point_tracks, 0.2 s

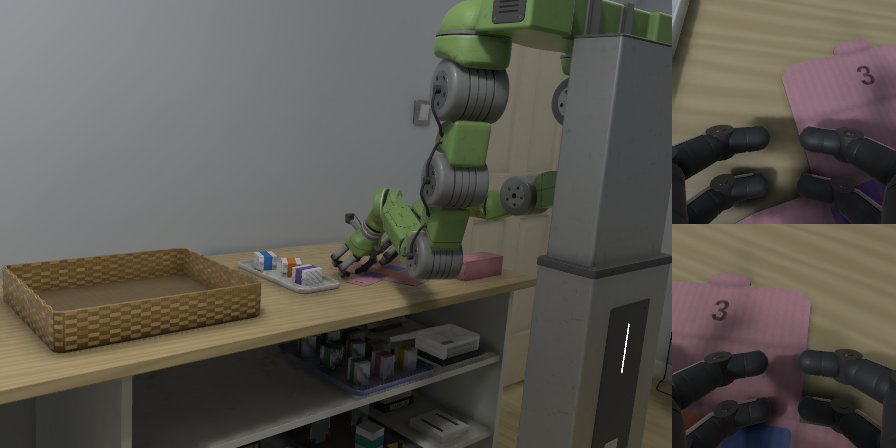R 123 105 1886, -62 72 31, 38 -7 92, 19, tips 18 -17 131, 18 17 131, -18 17 131, -18 -17 131. L 31 124 1746, -38 68 63, 76 -15 63, 19, tips 18 17 131, 18 -17 130, -18 -19 131, -18 17 130. Base. Camera 1242, 6 -98 -18
0: (404.0, 229.3, 1.848)
1: (375.1, 259.7, 1.868)
2: (379.4, 258.1, 1.903)
3: (0.018, -0.017, 0.131)
4: (0.018, 0.017, 0.131)
5: (-0.018, 0.017, 0.131)
6: (-0.018, -0.017, 0.131)
10: (364.9, 239.3, 1.671)
11: (351.9, 267.5, 1.758)
12: (341.2, 270.2, 1.734)
13: (0.018, 0.017, 0.131)
14: (0.018, -0.017, 0.130)
15: (-0.018, -0.019, 0.131)
16: (-0.018, 0.017, 0.130)
base: (0.000, 0.000, 0.000)

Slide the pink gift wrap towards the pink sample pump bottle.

0: (406.8, 233.8, 1.822)
1: (378.2, 265.7, 1.836)
2: (381.6, 263.9, 1.872)
4: (0.018, 0.018, 0.131)
5: (-0.018, 0.017, 0.132)
6: (-0.018, -0.019, 0.132)
10: (370.2, 244.1, 1.640)
11: (355.6, 273.5, 1.724)
12: (345.3, 276.6, 1.698)
13: (0.018, 0.017, 0.130)
14: (0.018, -0.017, 0.131)
15: (-0.018, -0.024, 0.135)
16: (-0.018, 0.017, 0.131)
